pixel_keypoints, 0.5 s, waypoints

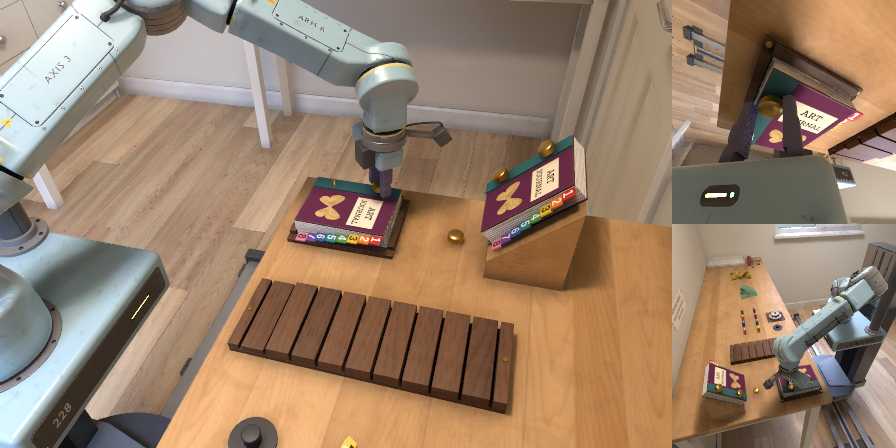R 78 -59 895, 6 74 67, 38 60 -70, 31. Base. Camera 611, -6 -75 -66

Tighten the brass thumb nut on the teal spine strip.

R553344509537436493568438525 B500500500
